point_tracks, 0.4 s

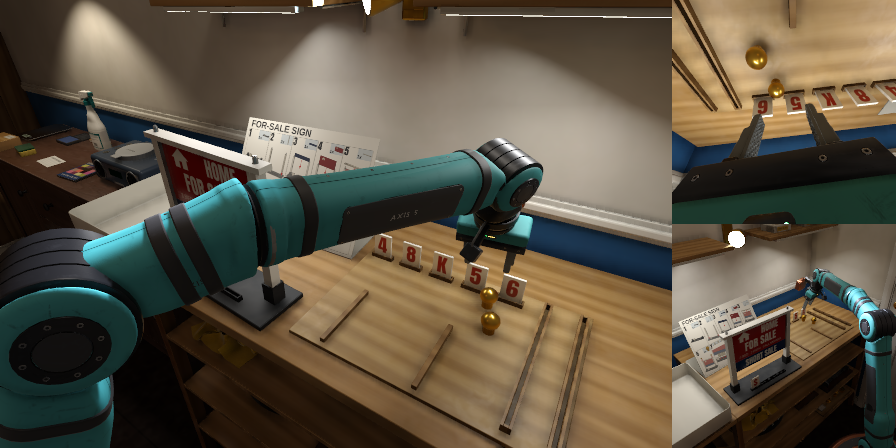R 282 68 751, 19 62 76, -89 -21 40, 58. Base. Camera 600, -4 -85 -52
0: (493.5, 219.1, 0.659)
1: (509.1, 264.9, 0.735)
2: (465.2, 254.5, 0.766)
base: (0.000, 0.000, 0.000)

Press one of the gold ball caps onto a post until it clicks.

0: (497.6, 246.0, 0.703)
1: (512.8, 286.8, 0.778)
2: (471.3, 275.7, 0.811)
